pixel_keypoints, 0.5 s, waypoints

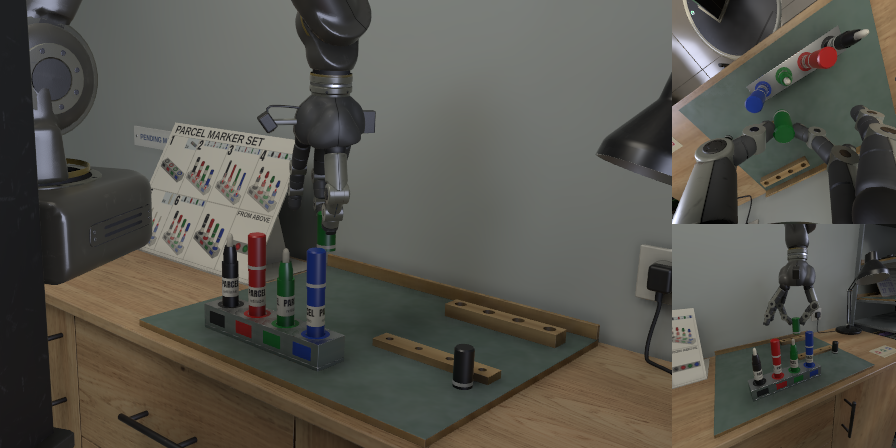R -13 -14 1196, -3 96 28, -22 -28 93, 19, tips 0 -23 174, 30 96 176, 0 20 177, -30 96 176. Base. Camera 480, 2 -97 -23

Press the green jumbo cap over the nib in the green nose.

R452348492452474498449467486t500537479i500500500m500445462r500499501 B500500500
